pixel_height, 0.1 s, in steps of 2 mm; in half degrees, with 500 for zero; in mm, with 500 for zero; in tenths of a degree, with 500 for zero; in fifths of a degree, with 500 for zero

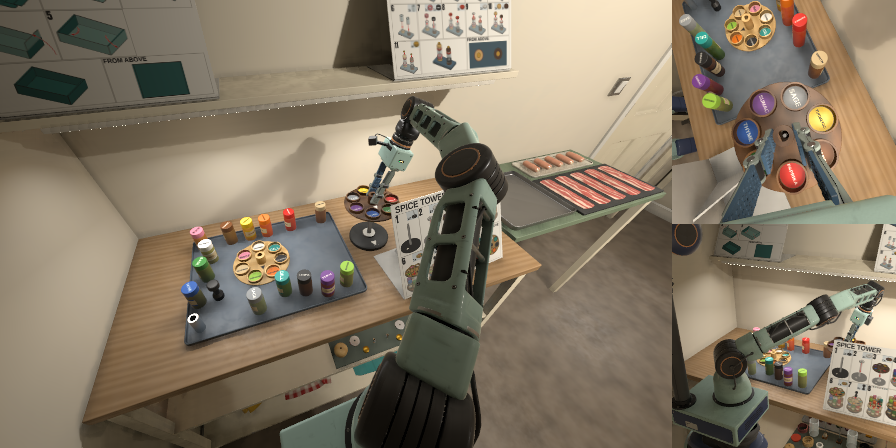R 129 514 703, -34 94 -8, -21 1 98, 31. Base. Head -20 43. Camera 1576, 0 68 73, 100 0 0

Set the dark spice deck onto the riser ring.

R373195528500500500491 B500500500 E500500
